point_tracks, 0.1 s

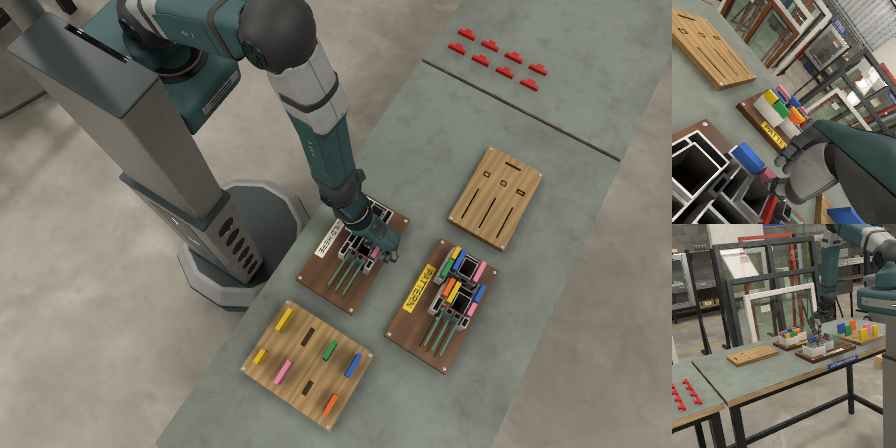R 98 58 1049, -5 41 91, 86 48 -17, 17, tips 15 31 124, 21 63 125, 4 63 126. Base. Camera 1960, 2 -33 -94
0: (384.9, 227.2, 0.939)
1: (370.0, 244.0, 1.052)
2: (383.9, 251.8, 1.045)
3: (0.015, 0.031, 0.124)
4: (0.021, 0.063, 0.125)
5: (0.004, 0.063, 0.126)
base: (0.000, 0.000, 0.000)

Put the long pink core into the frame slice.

0: (386.9, 219.9, 0.917)
1: (371.9, 237.3, 1.030)
2: (386.0, 245.3, 1.024)
3: (0.015, 0.032, 0.124)
4: (0.021, 0.063, 0.126)
